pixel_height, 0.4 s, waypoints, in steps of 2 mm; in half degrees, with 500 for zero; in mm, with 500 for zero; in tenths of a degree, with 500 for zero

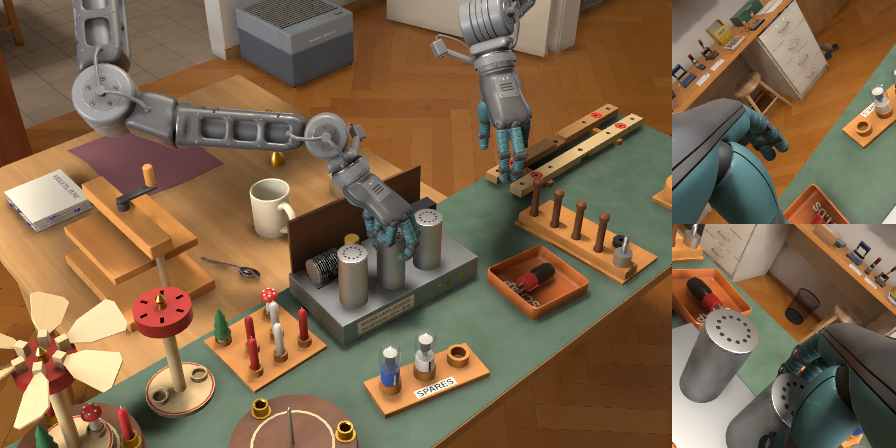R 58 885 1095, 4 100 -2, 81 -4 -58, 40, tips 16 18 124, 25 74 125, 5 73 124, -10 43 56. L 232 744 1143, 0 100 -1, -27 1 96, 84, tips 15 3 124, 24 -96 126, 6 -96 125, -10 -40 66. Base. Camera 1770, -2 61 80, 100 4 0

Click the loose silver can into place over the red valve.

R390243445501501502487t500516497i498491498m502492498r500501499 L495156513500500500499t500500500i500500500m500500500r500500500
